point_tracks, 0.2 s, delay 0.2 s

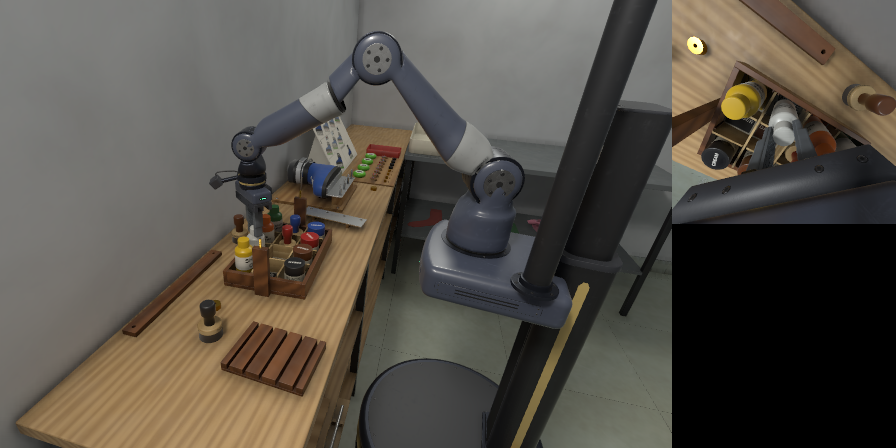R -209 14 962, -4 89 45, -59 -39 71, 27. Base. Camera 564, 5 -89 -45
0: (251.4, 184.7, 0.907)
1: (258.1, 231.9, 0.945)
2: (250.2, 224.7, 0.978)
base: (0.000, 0.000, 0.000)

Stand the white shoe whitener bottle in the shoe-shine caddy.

0: (251.3, 184.8, 0.907)
1: (259.0, 232.9, 0.940)
2: (249.2, 223.8, 0.982)
